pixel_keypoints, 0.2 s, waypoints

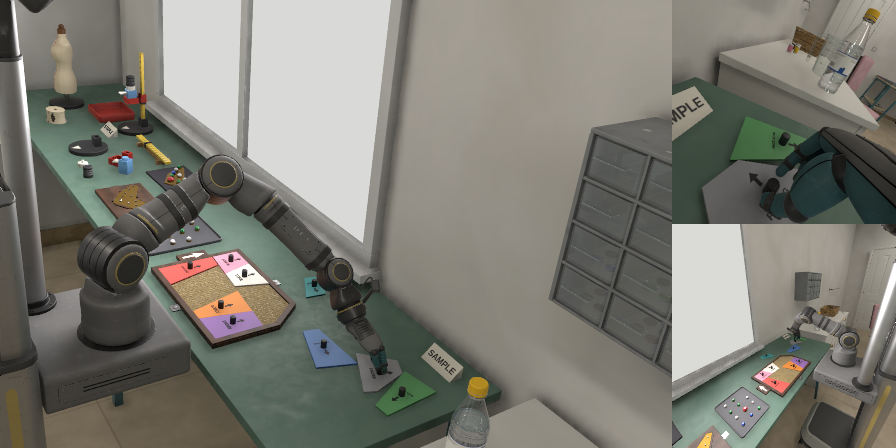R 93 300 1576, 24 81 54, 36 44 -82, 12, tips 13 22 105, 13 57 105, 5 37 62. Base. Camera 1739, 9 -89 -44

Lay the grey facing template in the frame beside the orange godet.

R530650501540706499545716503t500504500i500495500m500499500
